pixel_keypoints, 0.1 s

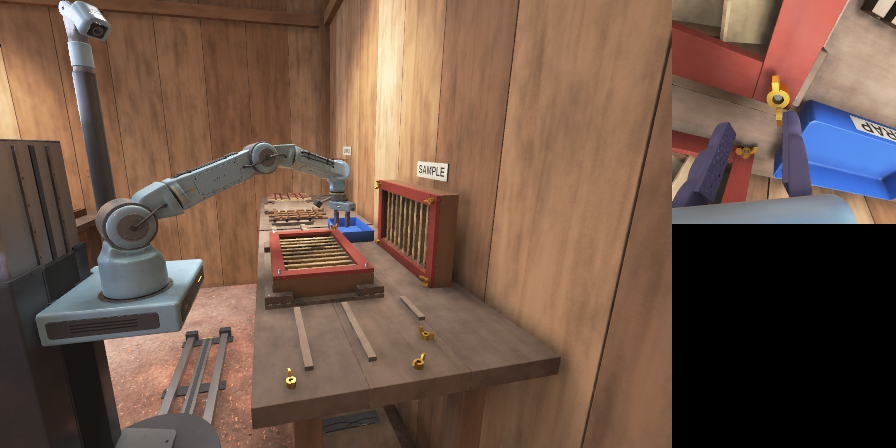R 7 -7 1266, 0 97 23, -73 -16 67, 44. Base. Camera 391, 0 -97 -23

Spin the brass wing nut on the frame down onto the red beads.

R504452488510499489497495487 B500500500
